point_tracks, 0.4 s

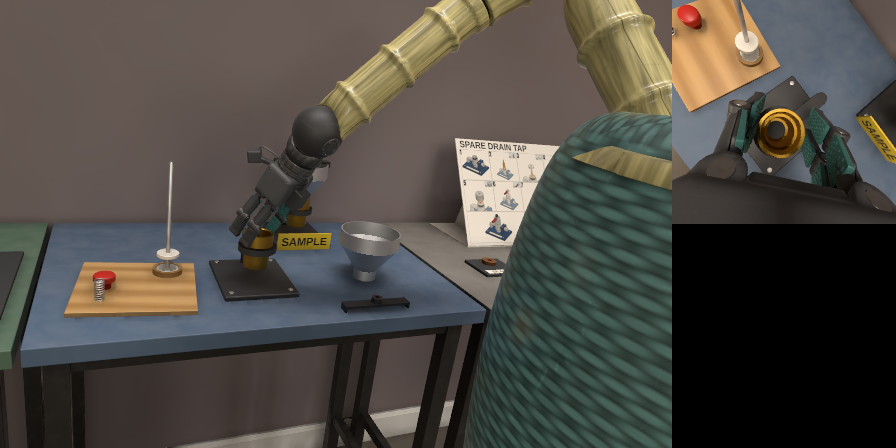R -153 8 982, -53 70 48, 49 -21 85, 57. Camera 1215, 13 -94 -30
0: (284.8, 180.0, 0.924)
1: (240.6, 231.8, 0.949)
2: (266.1, 222.9, 1.014)

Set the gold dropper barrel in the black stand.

0: (284.7, 181.2, 0.925)
1: (237.2, 234.0, 0.942)
2: (269.0, 222.9, 1.023)
